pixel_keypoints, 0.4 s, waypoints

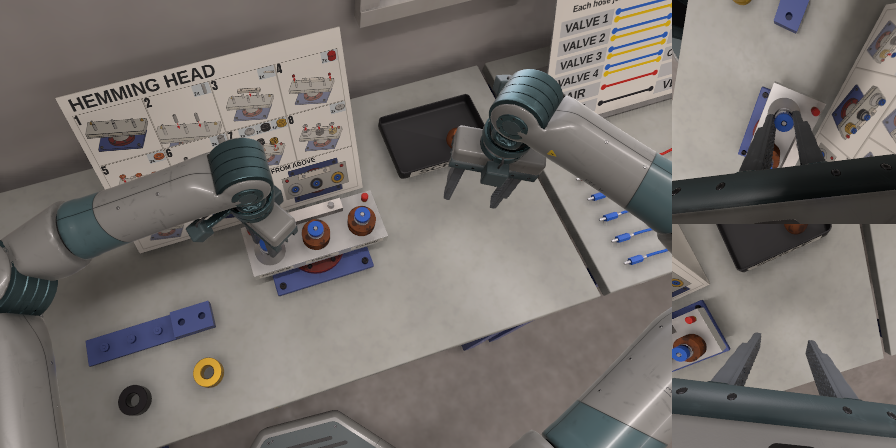R 236 -50 861, -1 38 93, 98 19 -7, 70. L -121 33 865, 0 38 93, -75 -61 25, 27. Base. Camera 959, 0 -38 -93

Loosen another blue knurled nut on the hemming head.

R654405500608448500659463500 L421485500425512501436540499 B500500500
